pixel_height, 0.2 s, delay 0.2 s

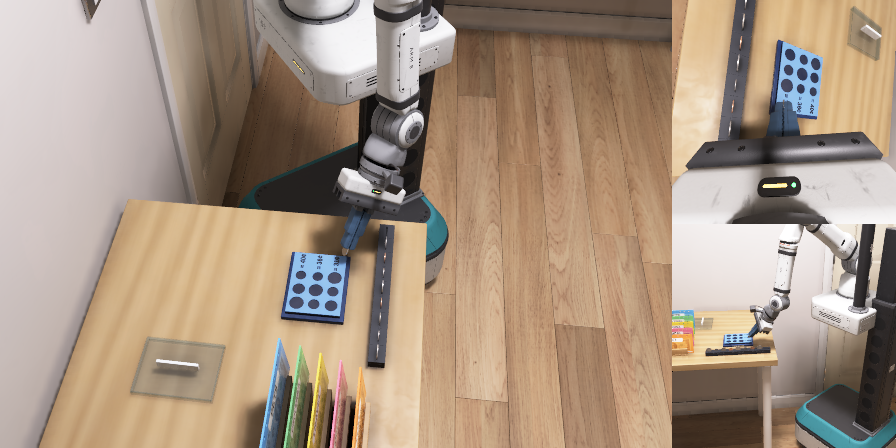R 27 1061 807, -35 79 -51, -89 -45 -9, 1. Base. Camera 1123, 0 78 62, 100 0 0

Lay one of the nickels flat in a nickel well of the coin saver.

R326257064518492527499 B500500500
